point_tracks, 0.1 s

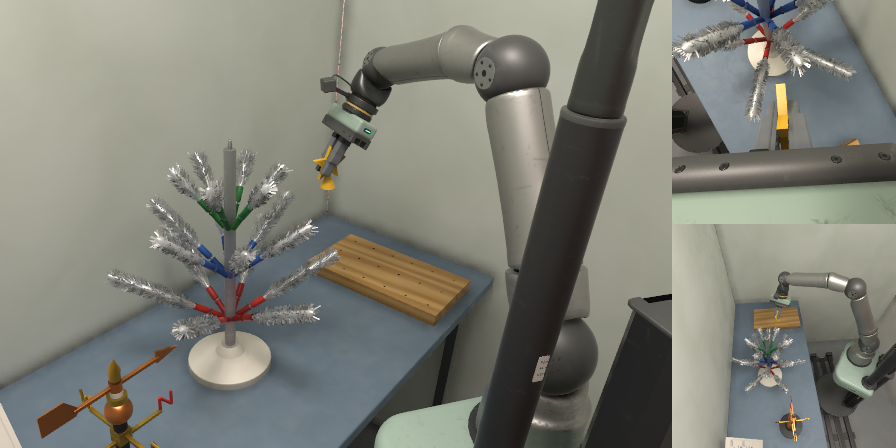R -22 -111 1153, -50 84 19, -50 -46 73, 8. Base. Camera 787, 8 -89 -45
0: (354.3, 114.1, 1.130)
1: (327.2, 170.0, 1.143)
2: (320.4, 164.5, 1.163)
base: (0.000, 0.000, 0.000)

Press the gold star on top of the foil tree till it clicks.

0: (346.5, 90.2, 1.098)
1: (316.9, 146.8, 1.116)
2: (312.5, 142.9, 1.131)
